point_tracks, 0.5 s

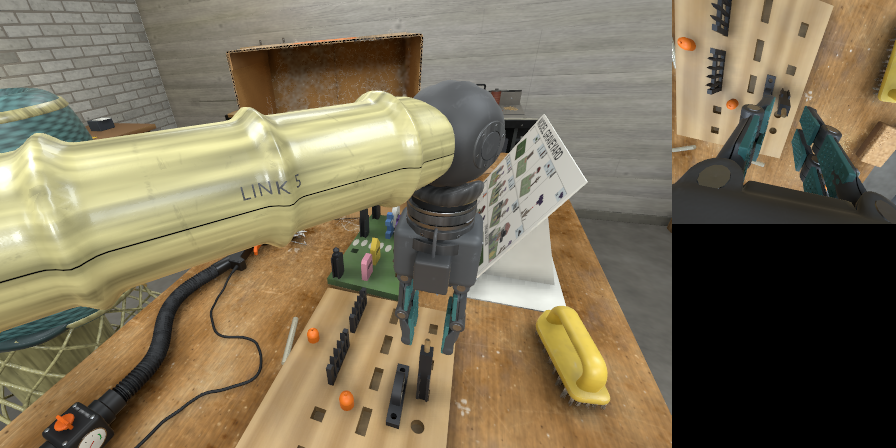R 115 121 392, 8 85 51, 93 12 -35, 33. Base. Camera 479, -8 -86 -51
0: (436.3, 241.5, 0.330)
1: (406.7, 317.5, 0.402)
2: (451.7, 327.5, 0.383)
base: (0.000, 0.000, 0.000)

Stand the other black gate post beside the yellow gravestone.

0: (433.0, 277.0, 0.354)
1: (405.6, 342.7, 0.425)
2: (448.0, 353.4, 0.406)
